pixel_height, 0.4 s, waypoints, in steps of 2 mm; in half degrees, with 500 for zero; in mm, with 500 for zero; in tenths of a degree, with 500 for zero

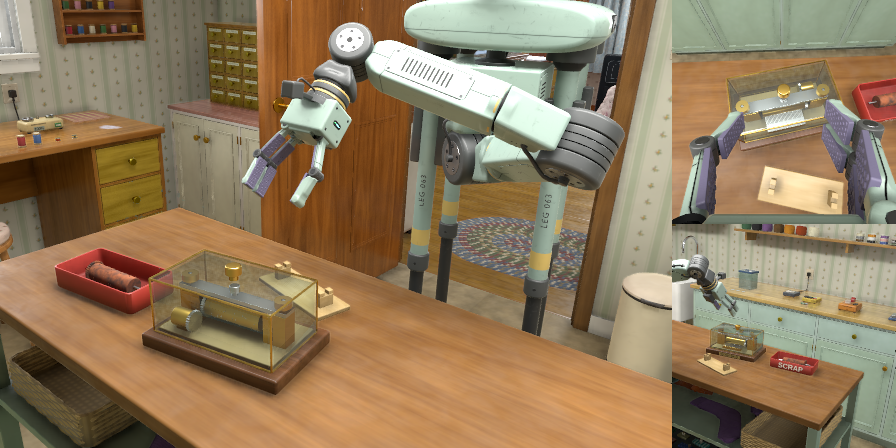R -79 268 823, -44 75 -50, -75 0 66, 80. Base. Camera 1331, 1 36 93, 100 -2 0

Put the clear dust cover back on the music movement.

done
